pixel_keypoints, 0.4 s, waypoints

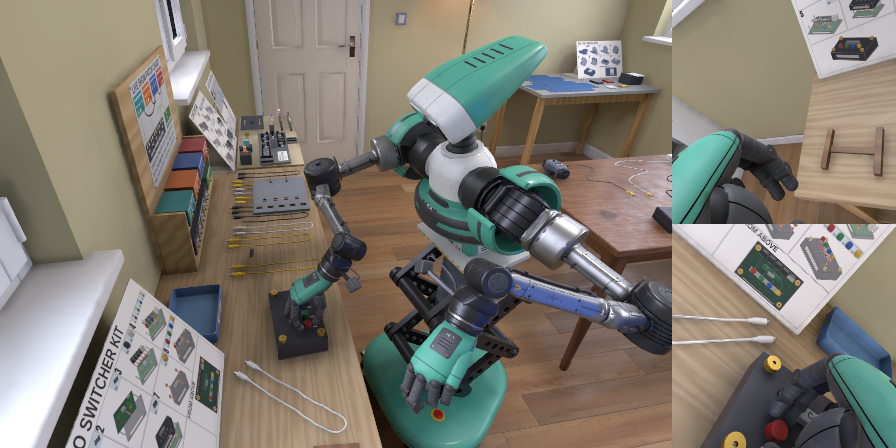R -69 237 993, 0 85 53, -97 13 -21, 22, tips 15 28 124, 24 65 125, 6 65 125, -10 40 65, -21 38 58. L 144 279 679, -2 85 53, 71 -37 60, 25, tips 15 -27 125, 24 -67 126, 6 -67 126, -10 -41 66, -21 -39 60. Base. Camera 805, 1 -84 -54

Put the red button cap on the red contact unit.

R474540505485596505465602504t500500500i500500500m500500500r500500501l500500501 L596674500594735502576762498t500500500m500500500r500500500l500500500 B500500500
